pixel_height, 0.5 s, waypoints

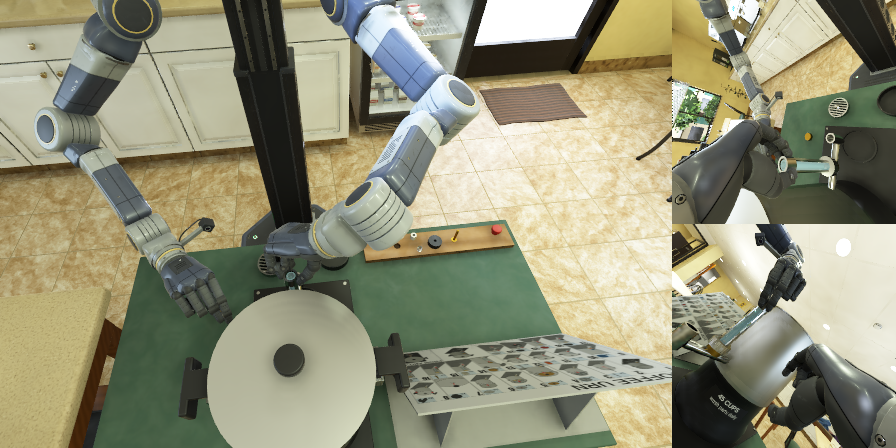R -219 622 242, 48 61 -63, 53 -77 -34, 30, tips 15 15 124, 15 78 125, 7 44 74, -10 40 66, -21 39 59. L -83 534 282, -21 94 -27, 80 1 -60, 16, tips 18 -32 124, 23 -62 124, 6 -64 126, -10 -43 56, -22 -42 51. Base. Camera 807, -1 81 59, 100 2 0

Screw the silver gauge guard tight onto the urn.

R222316185500500500499t500501500i500500500m500500500r500500500l500500499 L291274274500523500485t492481493i498510496m499513494r500500500l500500500 B500500500
